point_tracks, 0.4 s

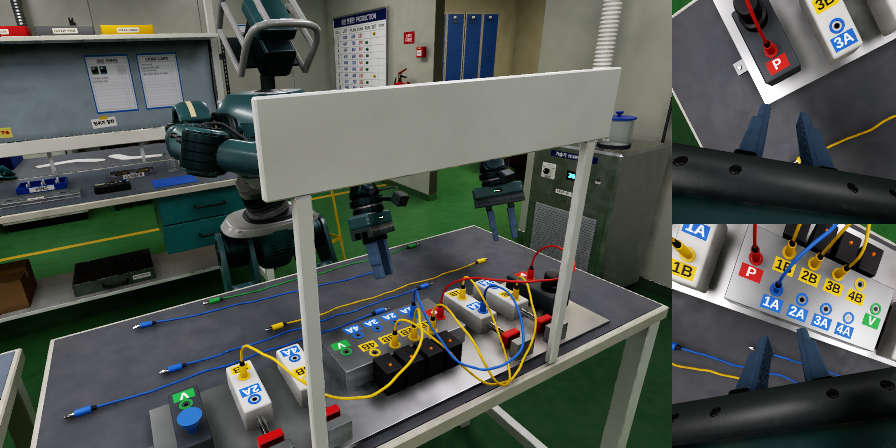R 96 95 865, 23 97 -3, -51 10 -85, 30. L 405 26 1021, 16 99 -3, -95 17 28, 30. Base. Camera 530, -4 -93 -36
0: (368.2, 212.6, 0.868)
1: (387.1, 267.6, 0.886)
2: (376.9, 272.4, 0.844)
10: (495.1, 184.4, 1.024)
11: (492.7, 235.3, 1.028)
12: (515.0, 232.0, 1.014)
base: (0.000, 0.000, 0.000)

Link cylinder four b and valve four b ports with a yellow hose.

0: (350.5, 219.3, 0.865)
1: (348.2, 275.0, 0.900)
2: (345.0, 279.8, 0.851)
10: (481.0, 190.2, 1.018)
11: (480.1, 236.4, 1.066)
12: (501.0, 235.0, 1.037)
